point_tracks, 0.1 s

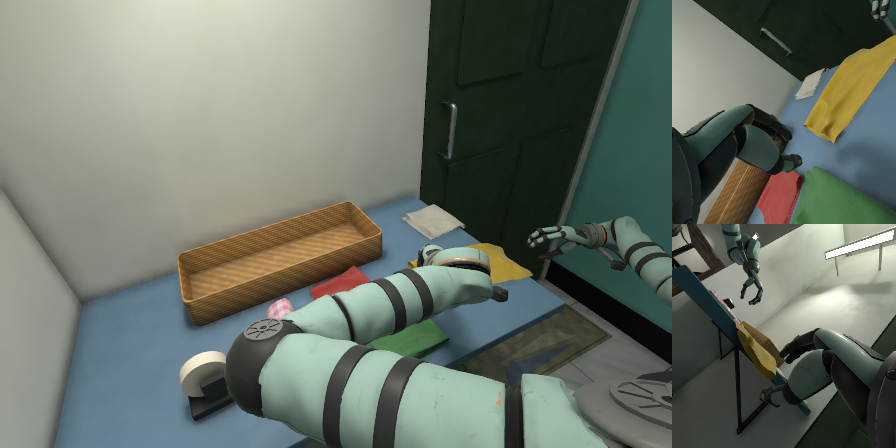R 508 67 887, -75 52 41, -66 -59 -47, 50, tips 13 8 105, 18 70 105, 4 71 105. L 179 105 695, -5 61 79, 1 79 -61, 23, tips 12 -22 105, 18 -57 105, 4 -57 105. Base. Camera 1370, -8 -83 -56
0: (587.0, 225.0, 0.838)
1: (542.5, 257.1, 0.903)
2: (531.7, 241.7, 0.870)
3: (0.013, 0.008, 0.105)
4: (0.018, 0.070, 0.105)
5: (0.004, 0.071, 0.105)
10: (444.0, 241.9, 0.600)
11: (427.7, 286.3, 0.682)
12: (424.1, 267.1, 0.708)
13: (0.012, -0.022, 0.105)
14: (0.018, -0.057, 0.105)
15: (0.004, -0.057, 0.105)
base: (0.000, 0.000, 0.000)

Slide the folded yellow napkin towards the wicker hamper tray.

0: (586.9, 230.8, 0.838)
1: (537.7, 258.2, 0.902)
2: (530.8, 242.1, 0.863)
5: (0.004, 0.070, 0.105)
10: (444.1, 242.0, 0.600)
11: (427.8, 286.5, 0.682)
12: (424.2, 267.2, 0.708)
13: (0.012, -0.021, 0.105)
